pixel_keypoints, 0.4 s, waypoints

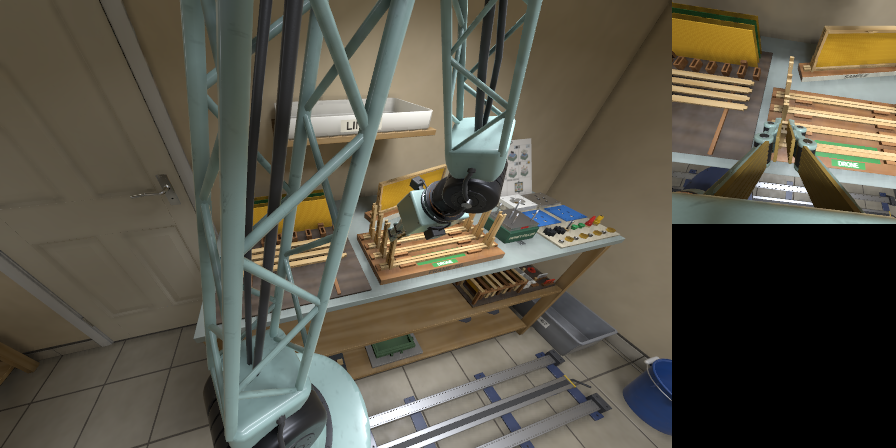R 188 32 702, -15 31 94, 97 -15 20, 9. Base. Head -106 37. Camera 629, 0 -80 -60

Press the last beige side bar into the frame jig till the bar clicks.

R576495500551516497565513502 B500500500
